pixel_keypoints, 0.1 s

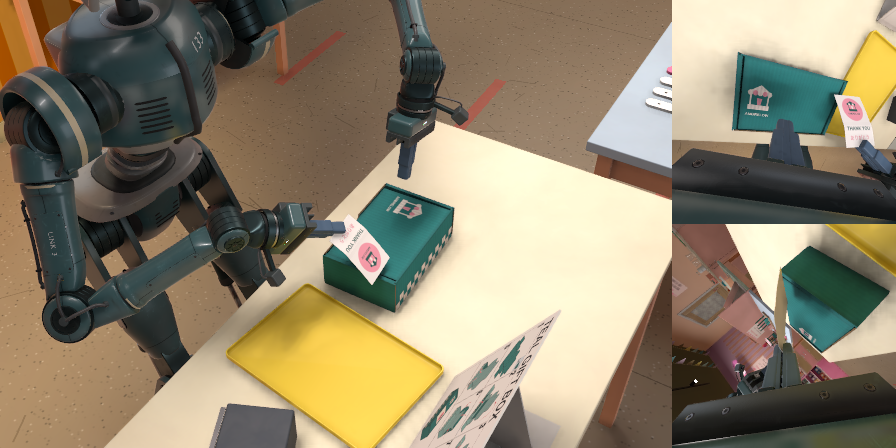R 1 9 1478, 86 0 52, -46 44 77, 0. L 129 -99 1567, -10 86 49, -51 38 -77, 0. Base. Camera 1179, -3 -74 -68

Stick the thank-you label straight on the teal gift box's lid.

R456476527516476525512482522 L576332500565423500569418500
